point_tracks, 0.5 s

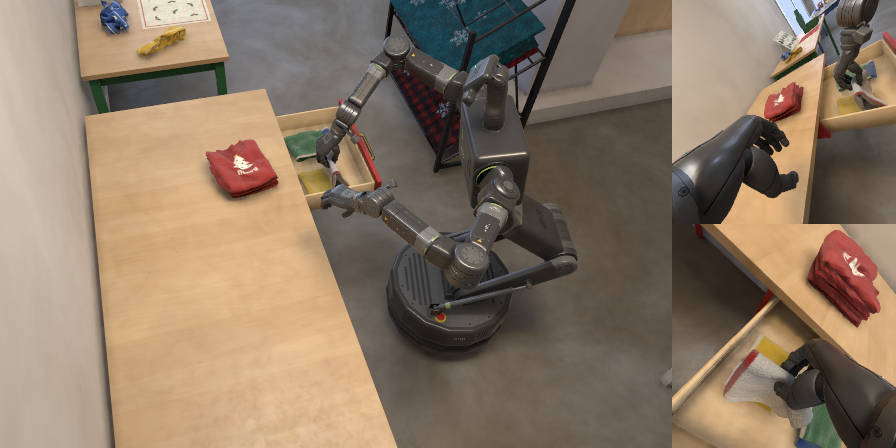R -18 -226 2239, 16 54 83, -92 39 -8, 3, tips 17 40 123, 21 59 125, 4 58 125, -13 53 122, -27 55 110. L 8 -49 1889, -24 47 85, 71 68 -17, 40, tips 15 -20 124, 21 -74 125, 4 -74 125, -13 -75 122, -28 -77 109. Base. Camera 2383, 6 -62 -78
0: (324.7, 140.6, 2.140)
1: (333.1, 160.6, 2.240)
2: (327.4, 163.0, 2.238)
3: (0.017, 0.040, 0.123)
4: (0.021, 0.059, 0.125)
5: (0.004, 0.058, 0.125)
6: (-0.013, 0.053, 0.122)
7: (-0.027, 0.055, 0.110)
10: (347.4, 187.3, 1.787)
11: (344.3, 213.7, 1.884)
12: (330.6, 200.7, 1.894)
13: (0.015, -0.020, 0.124)
14: (0.021, -0.074, 0.125)
15: (0.004, -0.074, 0.125)
16: (-0.013, -0.075, 0.122)
17: (-0.028, -0.077, 0.109)
base: (0.000, 0.000, 0.000)

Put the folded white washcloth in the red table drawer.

0: (314.4, 148.5, 2.152)
1: (325.6, 166.8, 2.251)
2: (320.8, 169.2, 2.251)
3: (0.018, 0.056, 0.116)
4: (0.020, 0.048, 0.122)
5: (0.004, 0.052, 0.122)
10: (347.4, 187.4, 1.787)
11: (344.3, 213.7, 1.884)
12: (330.6, 200.8, 1.894)
13: (0.015, -0.019, 0.124)
15: (0.004, -0.075, 0.125)
